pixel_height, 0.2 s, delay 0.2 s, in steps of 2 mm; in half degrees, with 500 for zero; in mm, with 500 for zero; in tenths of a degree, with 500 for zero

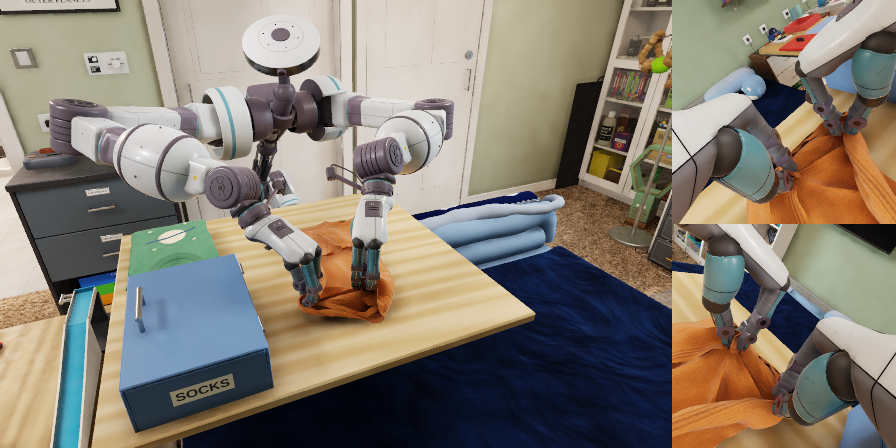R -65 491 654, 19 98 -7, 71 -19 -68, 0, tips 20 46 154, 29 64 155, 6 66 155. L 38 484 689, -10 99 -12, 0 12 99, 0, tips 18 -48 153, 31 -63 155, 5 -65 156. Base. Camera 1407, -1 46 89, 100 2 0

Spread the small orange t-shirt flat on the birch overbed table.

R308292458500500500500t504534486i500477490m501489494 L372271468496497498500t507470488i498518491m502512493 B500500500
